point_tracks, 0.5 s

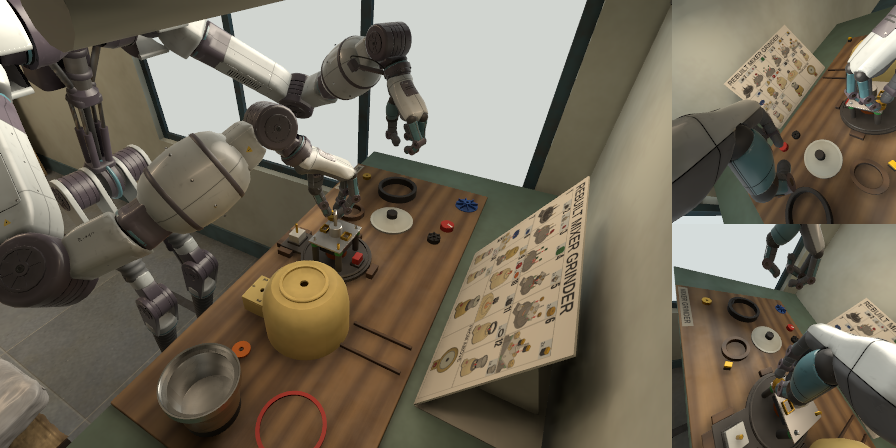R -8 -36 855, 2 78 62, 98 -14 15, 5, tips 21 45 153, 33 70 155, 8 71 154. L 166 -186 930, 1 78 62, -50 -53 68, 13, tips 24 -35 133, 26 -82 136, 9 -55 92. Base. Camera 629, -2 -78 -62
0: (330.4, 160.7, 0.780)
1: (326.4, 208.0, 0.853)
2: (337.0, 206.5, 0.857)
3: (0.021, 0.045, 0.153)
4: (0.033, 0.070, 0.155)
5: (0.008, 0.071, 0.154)
10: (406.8, 100.4, 0.855)
11: (397.5, 145.4, 0.942)
12: (405.9, 150.7, 0.919)
13: (0.024, -0.035, 0.133)
14: (0.026, -0.082, 0.136)
15: (0.009, -0.055, 0.092)
base: (0.000, 0.000, 0.000)

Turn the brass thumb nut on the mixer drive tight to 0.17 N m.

0: (330.1, 158.7, 0.781)
1: (326.5, 204.1, 0.860)
2: (336.4, 206.8, 0.851)
4: (0.033, 0.071, 0.155)
5: (0.009, 0.072, 0.156)
10: (407.0, 100.5, 0.855)
11: (397.7, 145.5, 0.941)
12: (406.2, 150.9, 0.919)
13: (0.024, -0.034, 0.133)
14: (0.026, -0.083, 0.135)
15: (0.009, -0.055, 0.093)
